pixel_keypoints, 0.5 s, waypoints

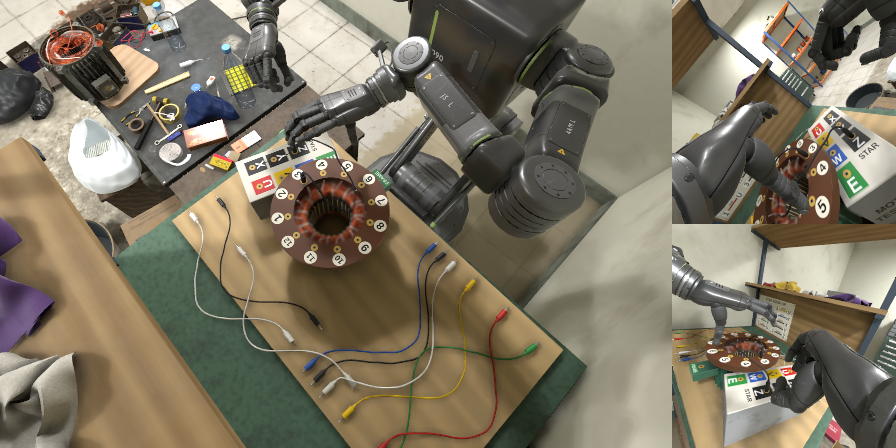R -112 -292 746, 36 80 48, -28 58 -76, 15, tips 17 26 106, 17 67 107, 6 44 74, -10 40 66, -22 39 59. L -28 -172 695, -37 61 70, 88 -1 47, 96, tips 15 28 114, 21 -121 113, 4 -124 113, -13 -123 111, -28 -117 92. Base. Camera 832, -2 -37 -93

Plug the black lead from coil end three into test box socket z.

R423214500452297503444305496t500500500i500500500m500500500r500500499l500500500 L518284559513378517464344535t500501499i500499500m500502503r500501501l500499499
